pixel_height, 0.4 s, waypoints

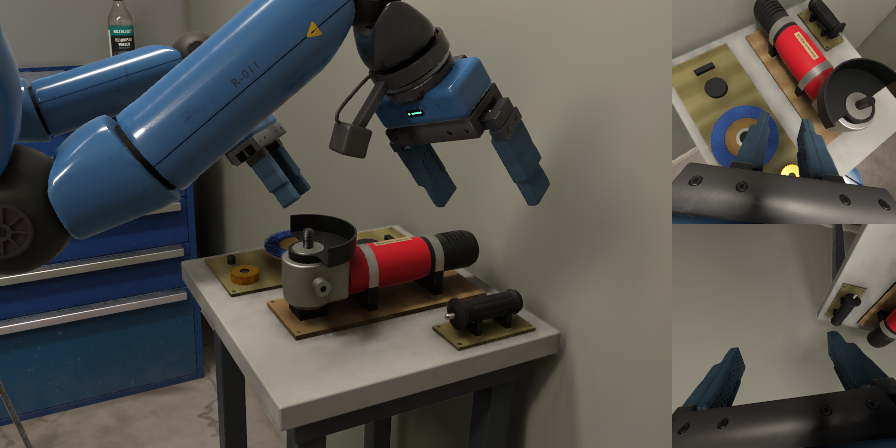R 140 202 618, 55 82 17, -65 28 71, 94. L -55 320 944, 59 78 -18, -29 0 -96, 33. Base. Camera 449, 1 36 93, 100 -2 0

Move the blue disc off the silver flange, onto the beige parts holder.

R484186247 L290244043500502500500 B500500500
